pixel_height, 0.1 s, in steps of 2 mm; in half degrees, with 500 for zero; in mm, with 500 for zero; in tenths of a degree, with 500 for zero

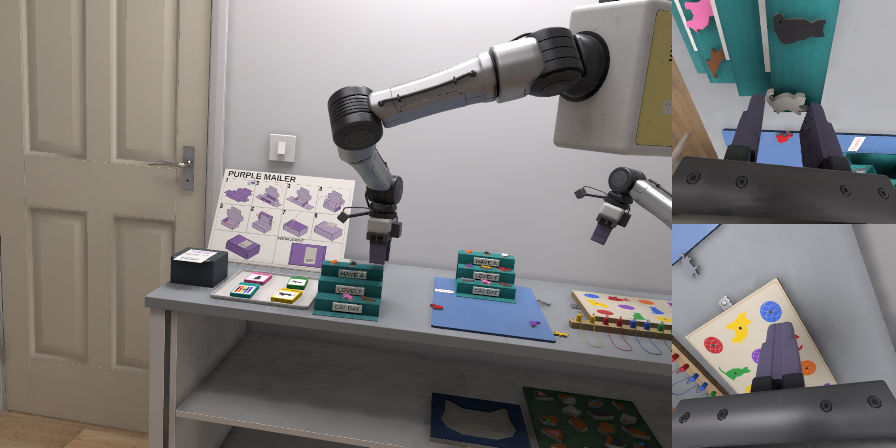R 761 313 1658, -24 96 13, 51 1 86, 0. L 136 367 1480, 1 100 -1, 31 1 95, 36. Base. Camera 1250, 1 19 98, 100 -7 0

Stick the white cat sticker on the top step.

R598237468500500500501 L378258439500500501499 B500500500
